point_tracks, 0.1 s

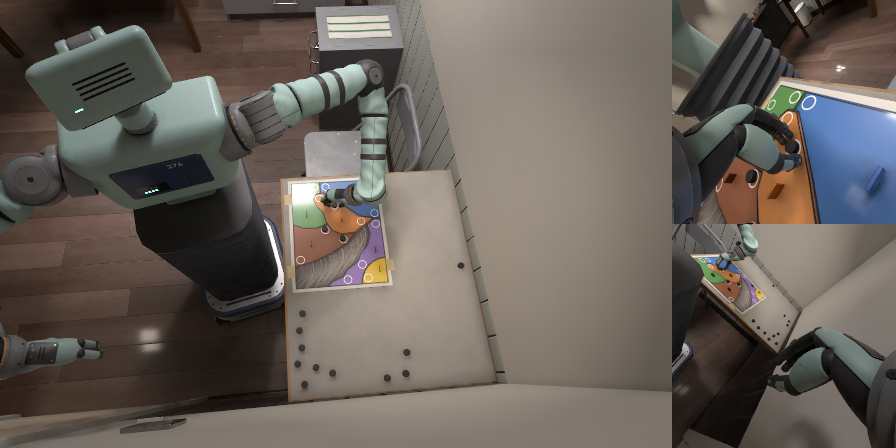R -469 239 721, -4 36 93, 100 -2 5, 15, tips 13 25 105, 18 53 105, 3 54 105. L -3 -64 1228, -6 36 93, 98 21 -2, 23, tips 13 -21 105, 20 -57 105, 5 -57 105. Base. Camera 1137, 4 -36 -93
0: (42.3, 346.1, 0.610)
1: (75.6, 350.5, 0.721)
2: (95.0, 349.8, 0.722)
3: (0.013, 0.025, 0.105)
4: (0.018, 0.053, 0.105)
5: (0.003, 0.054, 0.105)
10: (336.6, 186.0, 1.116)
11: (340.8, 204.4, 1.227)
12: (327.6, 201.6, 1.228)
13: (0.013, -0.021, 0.105)
14: (0.020, -0.057, 0.105)
15: (0.005, -0.057, 0.105)
base: (0.000, 0.000, 0.000)

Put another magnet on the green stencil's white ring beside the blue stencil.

0: (42.4, 346.0, 0.610)
1: (75.7, 350.5, 0.721)
2: (95.0, 349.7, 0.722)
3: (0.013, 0.026, 0.104)
10: (336.5, 185.1, 1.109)
11: (341.0, 203.7, 1.220)
12: (327.3, 200.8, 1.221)
13: (0.013, -0.020, 0.105)
14: (0.020, -0.058, 0.105)
15: (0.005, -0.058, 0.105)
